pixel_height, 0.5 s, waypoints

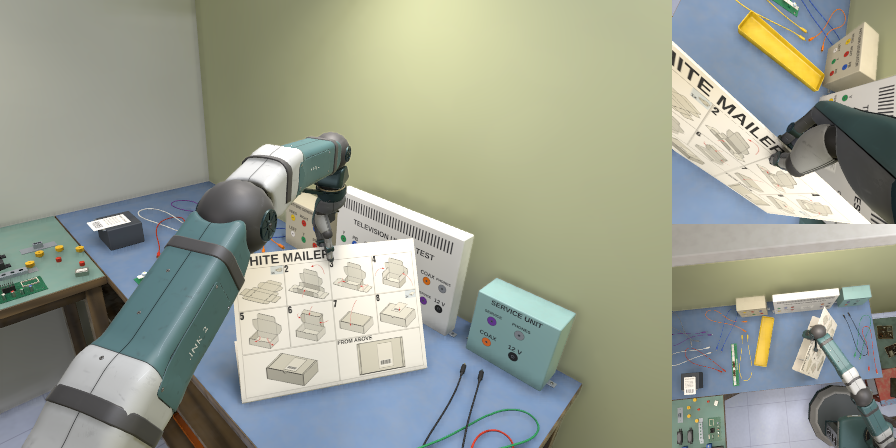R 9 474 829, 22 86 -46, -21 50 84, 0, tips 16 39 124, 22 51 125, 5 52 125. Base. Camera 720, 2 43 90, 100 -5 0

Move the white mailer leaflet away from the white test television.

R332254265500500500500t502523490i497483492m500494497
